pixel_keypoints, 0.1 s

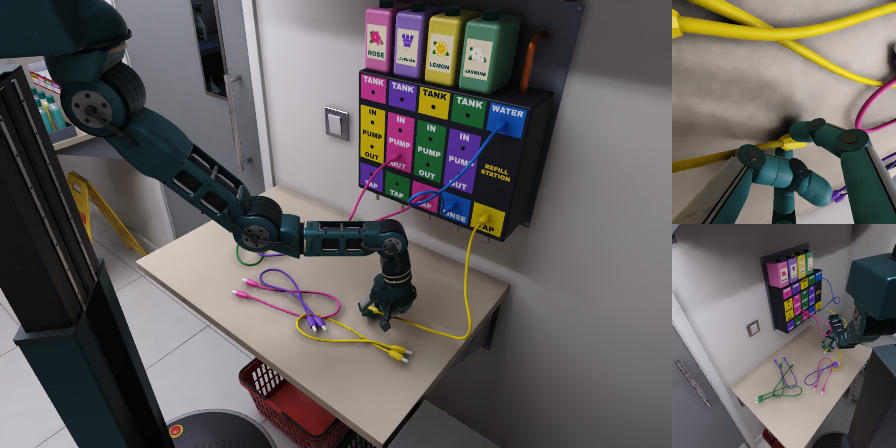R 96 208 1114, -25 56 79, -65 -70 29, 23, tips 0 30 106, 13 8 150, -13 7 150. Base. Camera 1713, -2 -83 -56

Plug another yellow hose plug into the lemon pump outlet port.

R557592495544633497535619493t500500499i478487485m521487485 B500500500
